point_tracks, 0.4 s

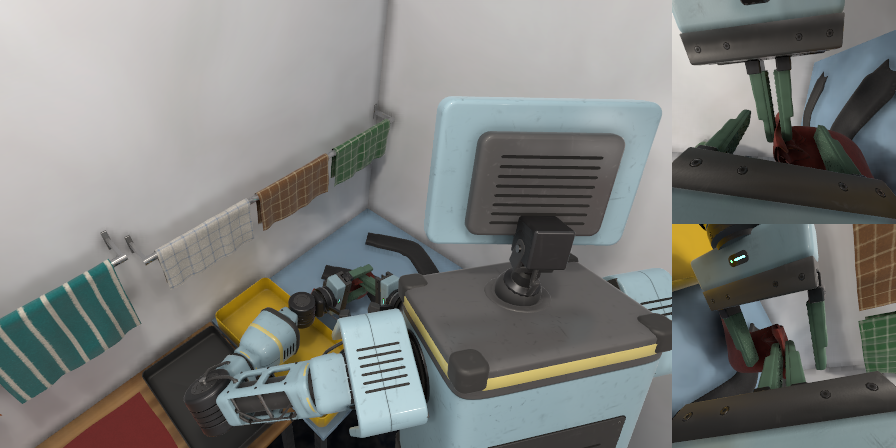R 77 157 1163, -60 -32 73, -6 -90 -44, 6. L 80 158 1174, 80 -30 51, -14 74 65, 86. Base. Camera 1099, 2 -72 -70
0: (393.2, 298.8, 1.075)
1: (362.9, 283.4, 1.169)
2: (362.7, 275.5, 1.157)
10: (328.7, 295.8, 1.112)
11: (360.0, 291.3, 1.208)
12: (367.1, 266.5, 1.139)
base: (0.000, 0.000, 0.000)

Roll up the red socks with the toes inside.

0: (393.3, 298.9, 1.075)
1: (362.9, 283.3, 1.169)
2: (362.7, 275.5, 1.157)
10: (323.3, 289.3, 1.123)
11: (354.9, 284.5, 1.217)
12: (361.2, 261.5, 1.153)
